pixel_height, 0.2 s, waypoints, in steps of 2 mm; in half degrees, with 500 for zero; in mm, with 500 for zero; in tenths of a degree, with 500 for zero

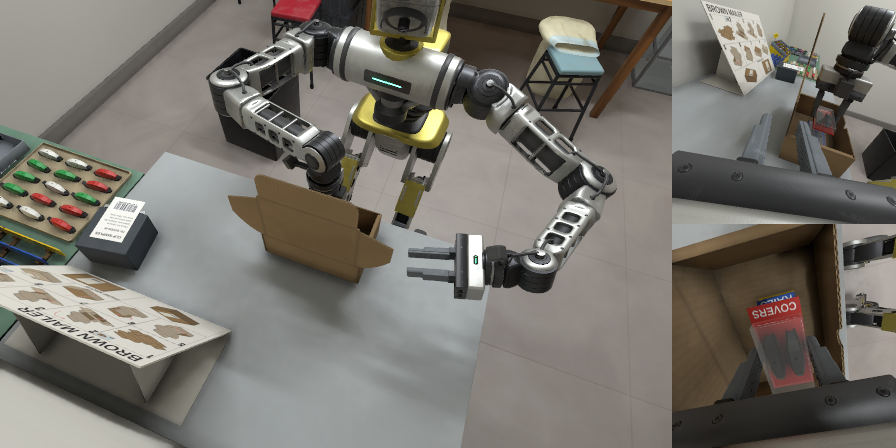R -11 739 518, 0 100 0, 36 0 93, 52. L 160 651 357, -97 19 17, 17 -1 99, 30. Base. Camera 1630, 2 83 56, 100 -2 0

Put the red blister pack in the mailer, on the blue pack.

R323223432500499500498 L413262489500500500500 B500500500
